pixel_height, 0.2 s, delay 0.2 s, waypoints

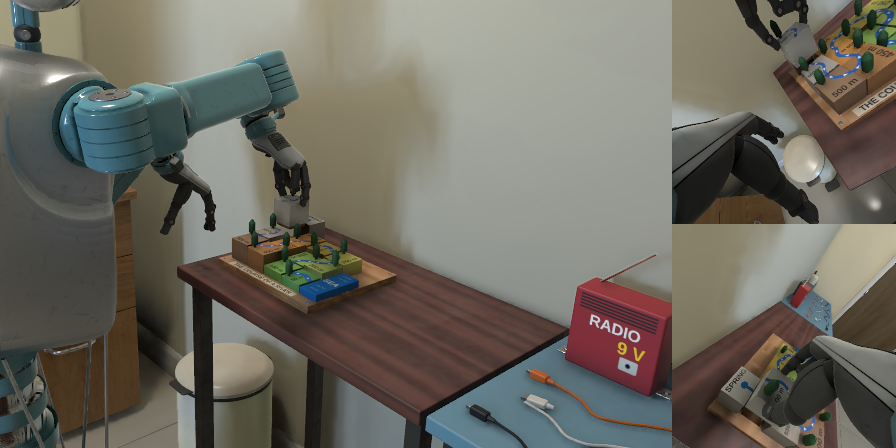R -69 432 1390, 12 99 12, 68 1 -73, 30, tips 15 15 124, 16 77 126, 7 44 63. L -280 501 1368, -11 99 -13, -63 -17 -75, 96, tips 15 12 123, 21 -106 124, 4 -106 125. Base. Camera 559, 2 33 94, 100 -5 0

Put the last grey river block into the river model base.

R292197123499500499485t501516498i501485498m500500500 L188226058500500499500 B501500500
